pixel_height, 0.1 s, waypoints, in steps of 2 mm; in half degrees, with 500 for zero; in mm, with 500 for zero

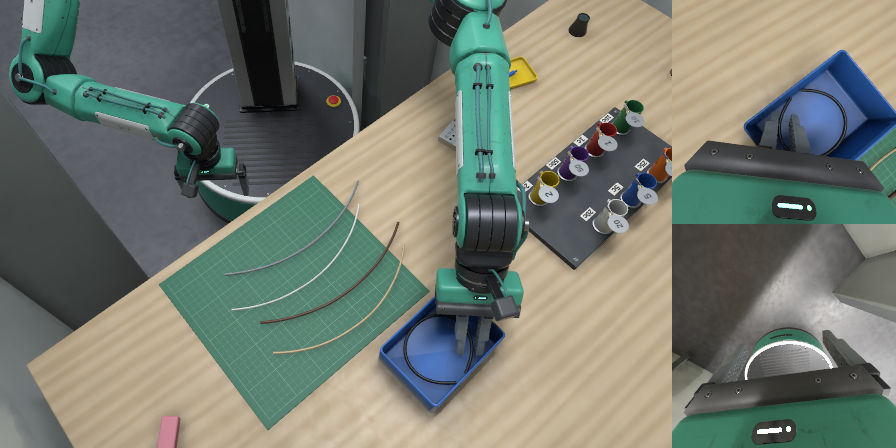R -266 997 631, 0 100 0, -100 0 -4, 110. L 186 798 234, 1 87 -50, -100 5 8, 16. Camera 1668, -1 88 48, 100 1 0

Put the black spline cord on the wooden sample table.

R216189335500500500500 L469343435500500500500
